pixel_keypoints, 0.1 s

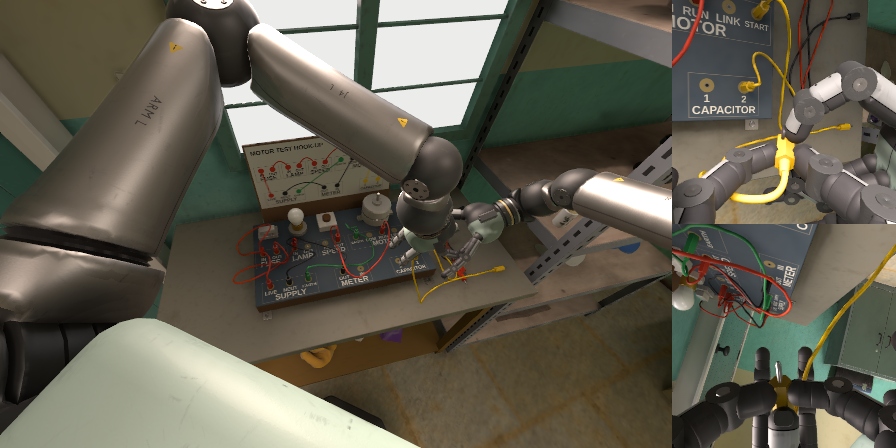R 223 41 610, -88 41 25, 32 89 -32, 6, tips 0 -14 129, 23 78 145, 0 10 131, -23 77 145. L 215 35 590, 38 25 89, 88 -41 -26, 5, tips 0 13 144, 23 -87 141, 0 -10 146, -23 -81 144. Base. Head 22 50. Camera 684, 0 -64 -77

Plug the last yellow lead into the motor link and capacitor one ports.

R648493501591516503598535499t500499500i500500500m500501500r500500500 L591503498599520500590524497t500473485i500498499m500539473r500502501 B500500500
